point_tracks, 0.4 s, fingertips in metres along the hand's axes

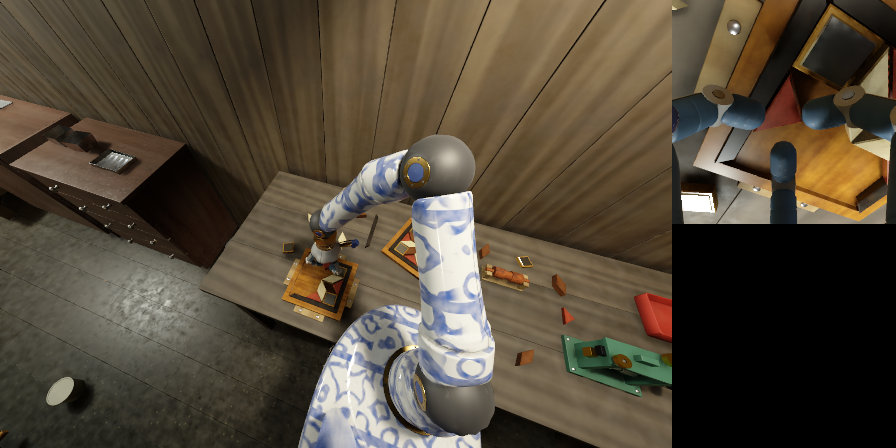R -30 135 808, 0 55 84, -35 78 -51, 27, tips 0 -22 133, 19 11 133, -19 11 133. Base. Camera 1582, 0 -56 -83
0: (325.0, 246.1, 0.707)
1: (328.9, 256.5, 0.820)
2: (323.8, 268.5, 0.796)
3 thumb: (0.000, -0.022, 0.133)
4 index: (0.019, 0.011, 0.133)
5 middle: (-0.019, 0.011, 0.133)
base: (0.000, 0.000, 0.000)

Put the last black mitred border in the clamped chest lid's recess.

0: (324.3, 248.1, 0.717)
1: (328.3, 258.1, 0.830)
2: (323.1, 270.1, 0.805)
4 index: (0.019, 0.010, 0.133)
5 middle: (-0.019, 0.011, 0.132)
